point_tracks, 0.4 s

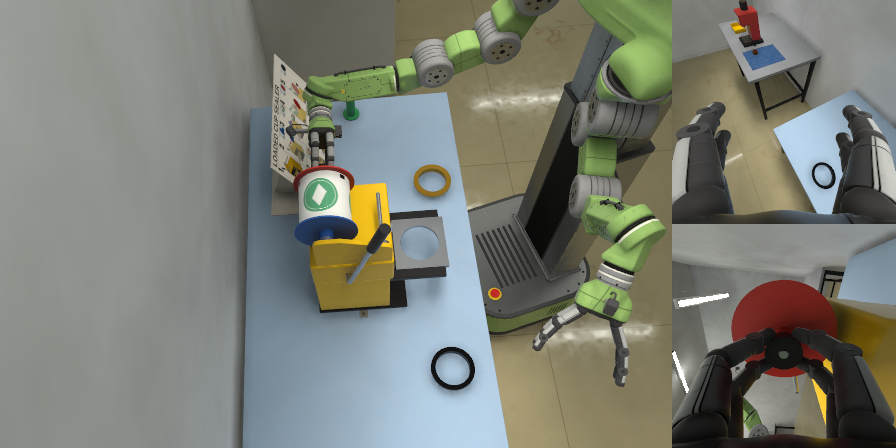R -32 -133 1536, 5 87 -48, -5 49 87, 17, tips 19 -16 146, 18 17 145, -18 18 146, -18 -18 146. L 441 245 1129, -32 93 19, -89 -36 27, 126, tips 18 74 147, 18 -74 147, -18 -74 147, -18 74 147. Base. Camera 1667, -7 -48 -87
0: (320.2, 130.4, 1.594)
1: (322.3, 165.0, 1.520)
2: (321.7, 173.3, 1.552)
3: (0.019, -0.016, 0.146)
4: (0.018, 0.017, 0.145)
5: (-0.018, 0.018, 0.146)
6: (-0.018, -0.018, 0.146)
10: (604.2, 297.8, 1.107)
11: (538.2, 340.8, 1.149)
12: (618.3, 374.8, 1.109)
13: (0.018, 0.074, 0.147)
14: (0.018, -0.074, 0.147)
15: (-0.018, -0.074, 0.147)
16: (-0.018, 0.074, 0.147)
base: (0.000, 0.000, 0.000)

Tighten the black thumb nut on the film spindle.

0: (320.4, 130.2, 1.595)
1: (319.3, 167.3, 1.530)
2: (325.2, 170.8, 1.545)
3: (0.018, -0.001, 0.139)
4: (0.018, -0.007, 0.135)
5: (-0.018, -0.006, 0.134)
6: (-0.018, 0.007, 0.134)
10: (604.1, 297.6, 1.107)
11: (538.2, 340.6, 1.149)
12: (618.3, 374.6, 1.109)
